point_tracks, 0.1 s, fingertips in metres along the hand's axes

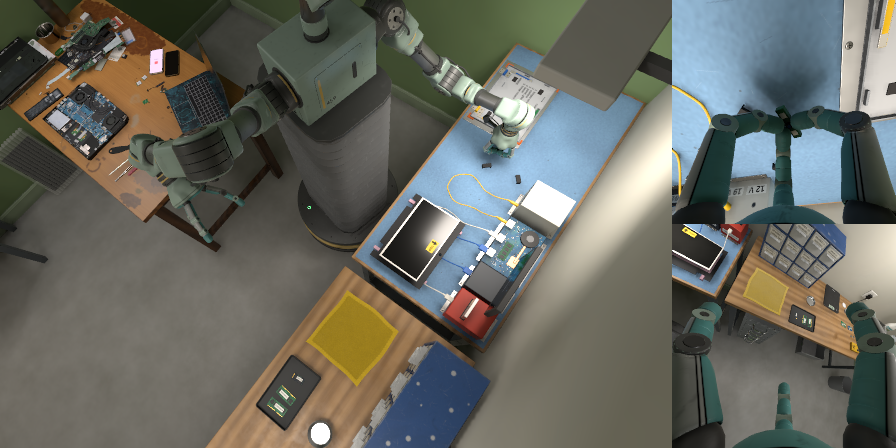R -314 -3 1021, 59 72 36, -69 68 -23, 142, tips 0 -82 147, 71 41 147, -71 41 147. L 595 -269 1440, 11 31 94, 34 -90 26, 7, tips 0 17 133, 7 -5 133, -7 -5 133. Base. Camera 1379, -11 -32 -94
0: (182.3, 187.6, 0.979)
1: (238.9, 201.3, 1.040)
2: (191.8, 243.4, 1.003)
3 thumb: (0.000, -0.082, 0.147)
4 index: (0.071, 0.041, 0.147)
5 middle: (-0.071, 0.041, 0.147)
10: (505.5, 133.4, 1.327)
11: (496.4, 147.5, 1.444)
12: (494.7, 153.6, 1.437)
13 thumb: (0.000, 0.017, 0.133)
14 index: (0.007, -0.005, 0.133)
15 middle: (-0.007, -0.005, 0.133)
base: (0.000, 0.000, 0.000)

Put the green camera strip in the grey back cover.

10: (508.4, 130.7, 1.318)
11: (499.0, 146.0, 1.434)
12: (497.1, 150.4, 1.429)
13 thumb: (0.000, 0.013, 0.131)
14 index: (0.003, -0.001, 0.130)
15 middle: (-0.003, -0.001, 0.130)
